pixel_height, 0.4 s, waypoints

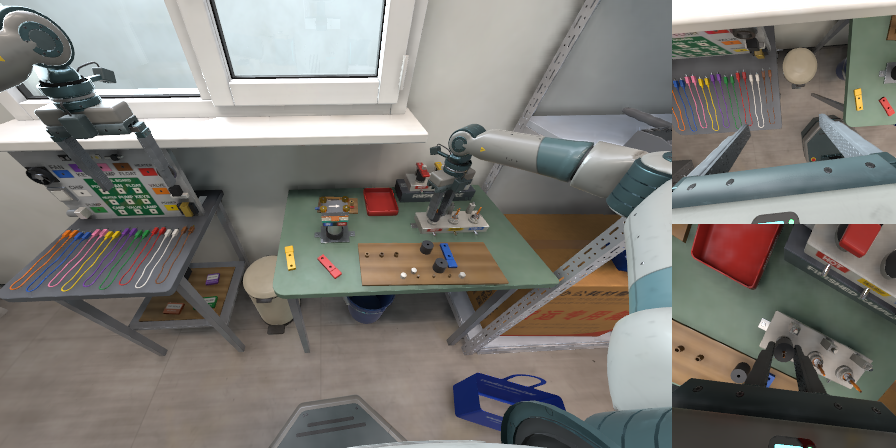R 346 519 573, 0 100 0, 93 0 36, 35. L -460 299 437, 0 100 0, 99 0 12, 128. Base. Camera 592, 0 71 71, 100 0 0

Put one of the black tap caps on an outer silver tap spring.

R435213068500570500494 L137181293500500500500 B500500500
